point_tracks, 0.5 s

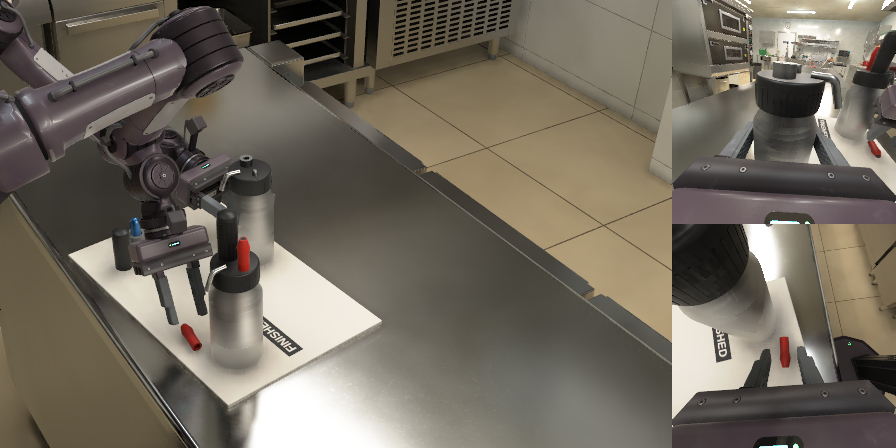R -224 132 1500, 23 96 13, -85 26 -45, 36. L -142 -26 1655, 76 49 -42, -63 41 -66, 77. Base. Camera 1890, 4 -83 -56
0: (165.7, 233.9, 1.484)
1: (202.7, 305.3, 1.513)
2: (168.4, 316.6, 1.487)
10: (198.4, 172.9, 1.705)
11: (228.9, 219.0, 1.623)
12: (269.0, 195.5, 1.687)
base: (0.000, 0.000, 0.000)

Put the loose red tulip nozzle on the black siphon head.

0: (167.2, 249.9, 1.500)
1: (203.5, 320.3, 1.529)
2: (169.2, 331.6, 1.504)
10: (198.7, 173.1, 1.705)
11: (231.5, 218.2, 1.627)
12: (267.5, 196.8, 1.684)
